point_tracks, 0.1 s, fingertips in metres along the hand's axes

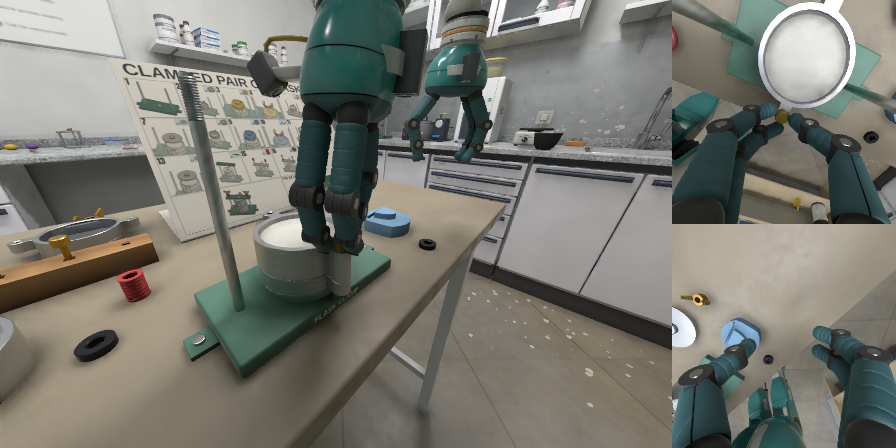R 184 -124 391, 0 91 41, 100 0 1, 62, tips 0 -40 145, 12 39 146, -12 40 147. L 8 6 192, -4 92 38, 42 -33 85, 8, tips 0 13 146, 12 -15 148, -12 -7 146. Base. Head -32 24. Camera 174, 0 -91 -41
0: (455.8, 69.8, 0.342)
1: (416.6, 151.7, 0.391)
2: (463.5, 151.9, 0.392)
3 thumb: (0.000, -0.040, 0.145)
4 index: (0.012, 0.039, 0.146)
5 middle: (-0.012, 0.040, 0.147)
10: (355.3, 62.5, 0.147)
11: (350.3, 224.5, 0.204)
12: (337.9, 236.0, 0.180)
13 thumb: (0.000, 0.013, 0.146)
14 index: (0.012, -0.015, 0.148)
15 middle: (-0.012, -0.007, 0.146)
base: (0.000, 0.000, 0.000)
head: (-0.552, 0.422)

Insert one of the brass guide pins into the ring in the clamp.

0: (455.8, 69.8, 0.342)
1: (416.4, 151.7, 0.391)
2: (463.7, 151.9, 0.392)
4 index: (0.012, 0.040, 0.146)
10: (355.3, 62.3, 0.146)
11: (353.2, 221.6, 0.210)
12: (333.8, 239.6, 0.174)
13 thumb: (0.000, 0.021, 0.146)
14 index: (0.012, -0.022, 0.147)
15 middle: (-0.012, -0.019, 0.146)
